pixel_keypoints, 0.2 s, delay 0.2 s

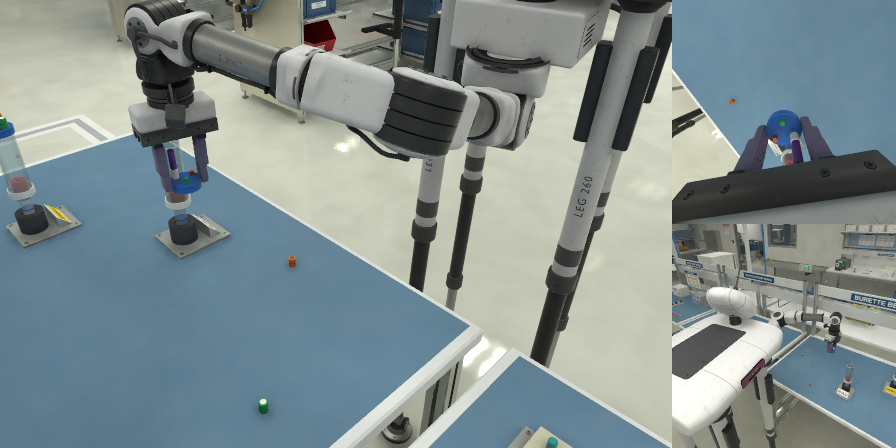R -230 -71 839, 0 83 56, -85 30 -44, 45. Base. Camera 642, 1 -83 -56

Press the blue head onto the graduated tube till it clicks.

R323258564346359562324377556 B500500500
